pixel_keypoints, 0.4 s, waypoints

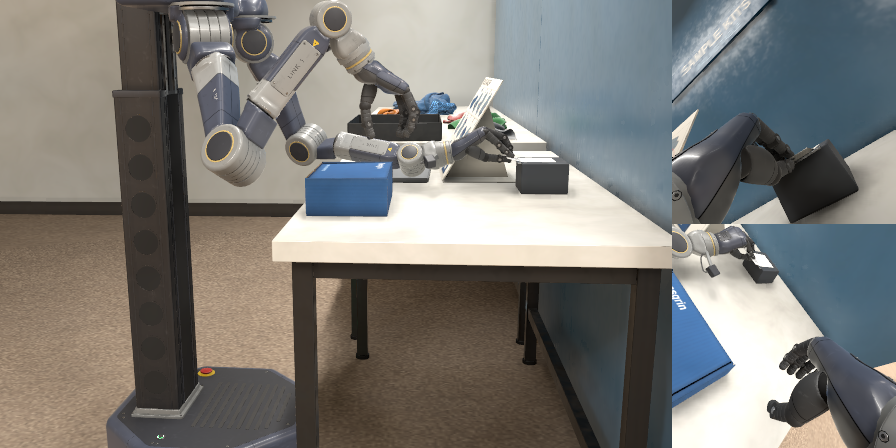R 96 -178 1415, 2 98 21, 95 -8 30, 46, tips 15 16 124, 21 77 125, 4 78 125, -12 78 121, -27 81 109. L 421 -167 1804, 90 44 -2, -42 87 25, 0, tips 15 -41 124, 21 -51 126, 4 -52 124, -13 -51 122, -27 -49 109. Base. Camera 1090, -1 -98 -21

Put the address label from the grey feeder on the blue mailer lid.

R549266500531362499565360501t500500500r500501500l500500500 L623346497665384497668373497t503479491i499514494m500503499r501506498l500500500
